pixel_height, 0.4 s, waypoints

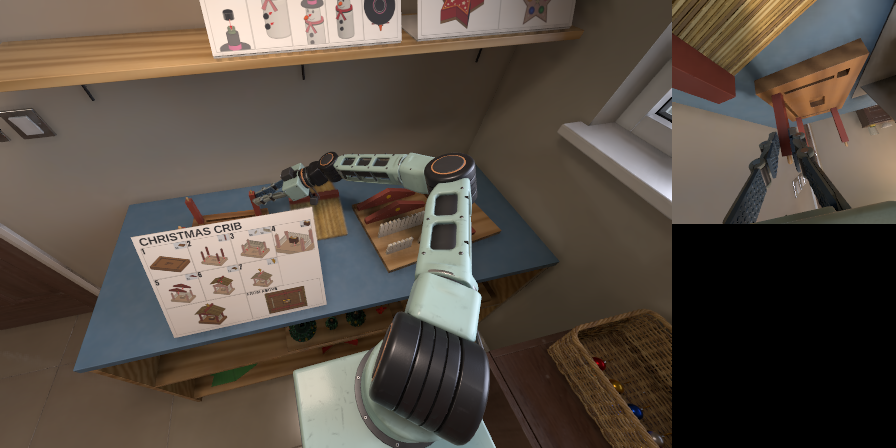R -252 647 634, -87 50 5, -4 4 -100, 18. Base. Head -14 51. Camera 766, 0 78 63, 100 0 0

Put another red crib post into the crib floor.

R260197118500500500513 B500500500 E500499
